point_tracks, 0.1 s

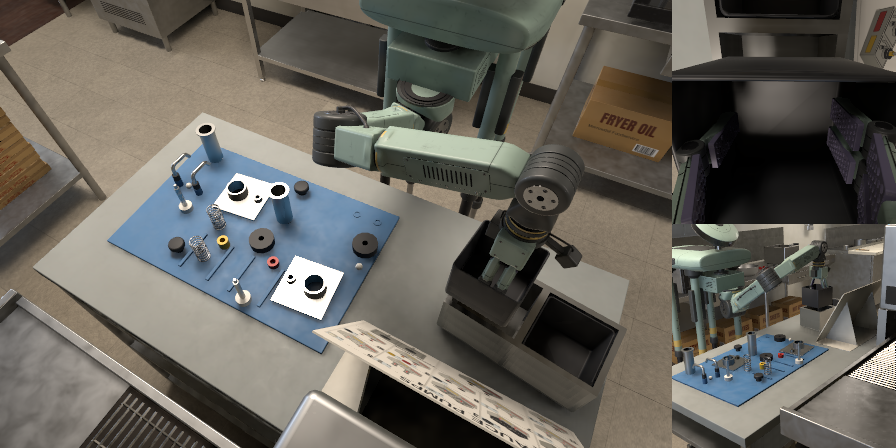R 284 87 770, 5 58 81, -61 66 -44, 78. Base. Camera 1774, -5 -59 -81
0: (519.9, 234.2, 0.673)
1: (512.3, 253.8, 0.791)
2: (486.7, 294.0, 0.749)
base: (0.000, 0.000, 0.000)

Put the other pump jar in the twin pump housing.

0: (530.2, 239.5, 0.676)
1: (521.8, 258.0, 0.795)
2: (496.1, 299.2, 0.751)
